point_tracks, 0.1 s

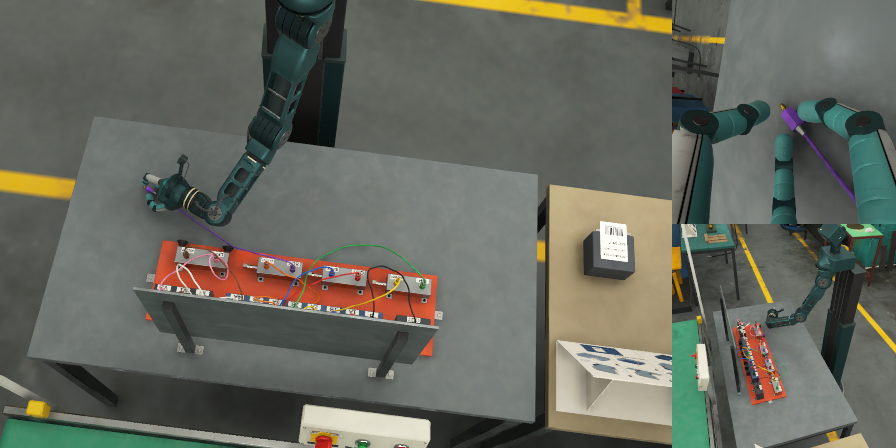R -514 -99 2067, -72 -14 68, 49 59 64, 30, tips 0 -23 152, 20 12 153, -20 12 152. Base. Camera 1927, 6 -38 -92
0: (175.8, 191.9, 1.986)
1: (145.0, 181.7, 2.051)
2: (156.6, 192.9, 2.083)
3: (0.000, -0.023, 0.152)
4: (0.020, 0.012, 0.153)
5: (-0.020, 0.012, 0.152)
base: (0.000, 0.000, 0.000)

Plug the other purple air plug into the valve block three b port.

0: (174.9, 192.2, 1.994)
1: (144.1, 181.9, 2.058)
2: (155.7, 193.2, 2.091)
3: (0.000, -0.024, 0.153)
4: (0.020, 0.011, 0.152)
5: (-0.020, 0.011, 0.152)
